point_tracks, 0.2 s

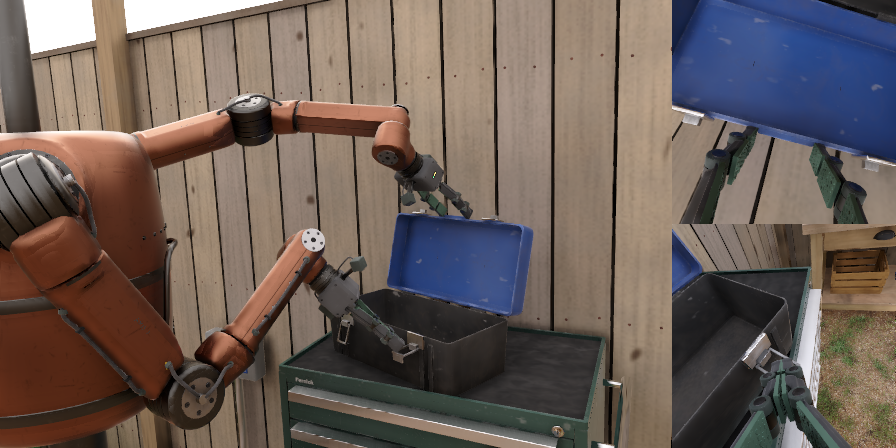R 120 242 1134, 75 66 3, -11 16 -98, 0. L 290 -35 1371, 64 53 56, -62 -8 78, 69. Camera 536, -6 -99 -15
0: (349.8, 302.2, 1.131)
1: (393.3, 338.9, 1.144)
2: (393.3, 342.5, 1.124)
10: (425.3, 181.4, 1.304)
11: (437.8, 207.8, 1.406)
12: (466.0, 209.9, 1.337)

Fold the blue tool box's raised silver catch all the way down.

0: (349.7, 318.3, 1.134)
1: (393.0, 354.9, 1.146)
2: (393.0, 358.7, 1.127)
10: (425.4, 181.5, 1.303)
11: (439.4, 208.1, 1.402)
12: (464.6, 210.1, 1.339)
